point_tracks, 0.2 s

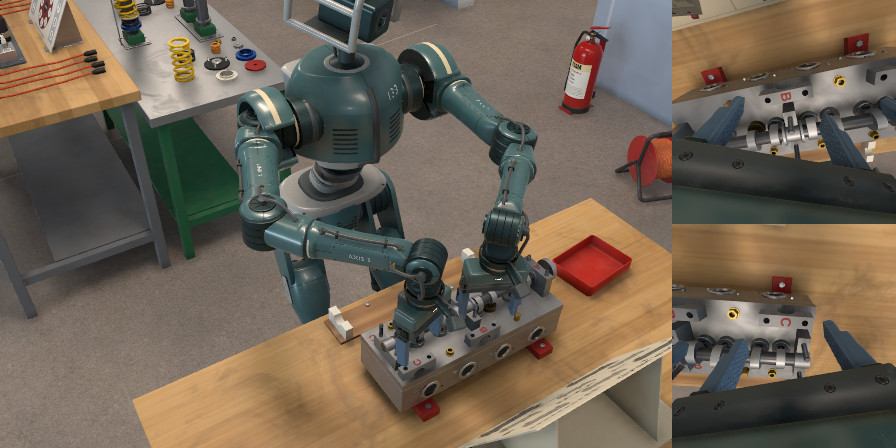R 155 221 1260, 2 76 64, -68 48 -55, 88. L 294 166 1318, 1 77 64, -100 6 -6, 89. Base. Camera 1162, -2 -77 -64
0: (422.3, 297.5, 1.183)
1: (435.7, 325.9, 1.290)
2: (400.2, 359.8, 1.230)
10: (495.6, 263.5, 1.241)
11: (459.1, 310.6, 1.315)
12: (514.1, 306.6, 1.321)
base: (0.000, 0.000, 0.000)

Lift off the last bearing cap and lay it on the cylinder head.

0: (425.6, 283.7, 1.184)
1: (426.2, 316.4, 1.286)
2: (416.3, 342.7, 1.238)
10: (504.4, 250.2, 1.244)
11: (466.1, 292.3, 1.330)
12: (524.2, 299.5, 1.314)
